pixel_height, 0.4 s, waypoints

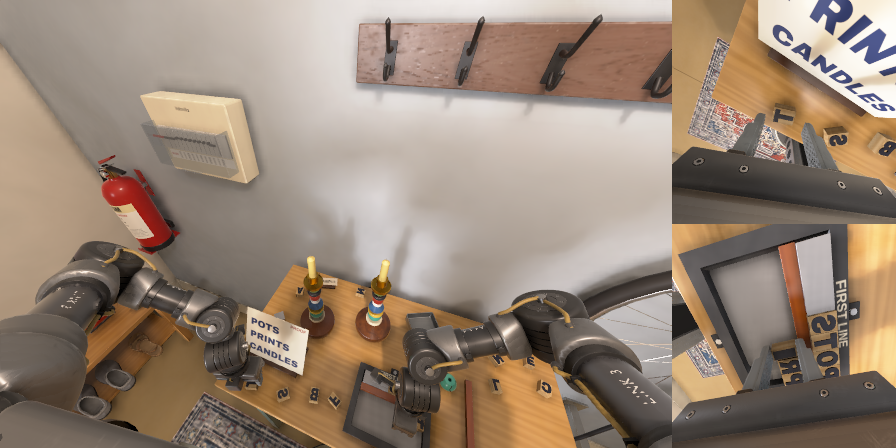R 170 784 139, -1 100 -1, 36 1 93, 33. L -250 768 209, 0 100 0, 100 0 -5, 52. Base. Camera 822, 0 65 76, 100 0 0

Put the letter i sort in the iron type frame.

R400411033501499500467 L248379054 B500500500
